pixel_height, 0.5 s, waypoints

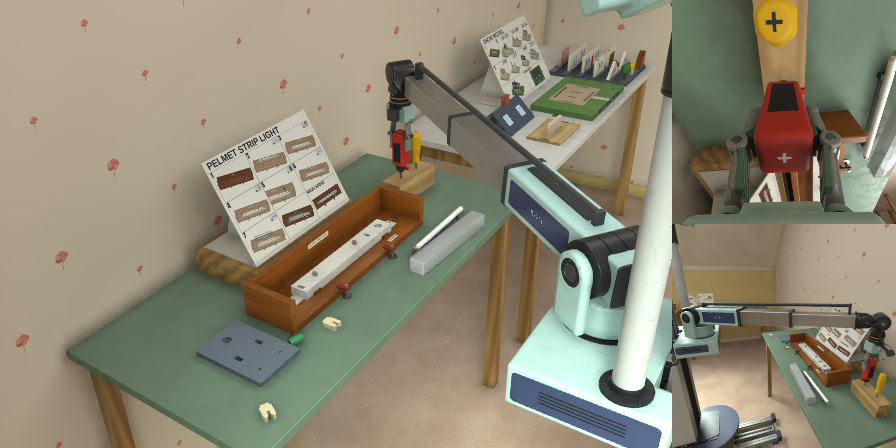R 151 921 2053, 0 100 -1, 76 -1 -65, 41. Base. Camera 1107, -3 50 86, 100 5 0

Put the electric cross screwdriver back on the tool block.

R400144185500500499525 B500500500
